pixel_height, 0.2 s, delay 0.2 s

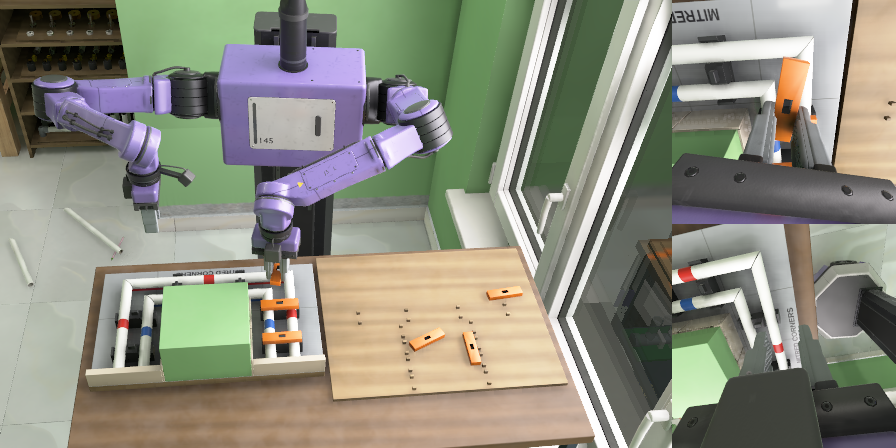R -346 1146 1194, -1 100 0, -11 -1 99, 31. L -76 1232 1133, 1 100 1, 99 -1 -13, 21. Base. Camera 1349, 3 69 72, 100 -4 0

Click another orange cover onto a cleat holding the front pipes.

R151220203500500500500 L238275096500472501479 B500500500
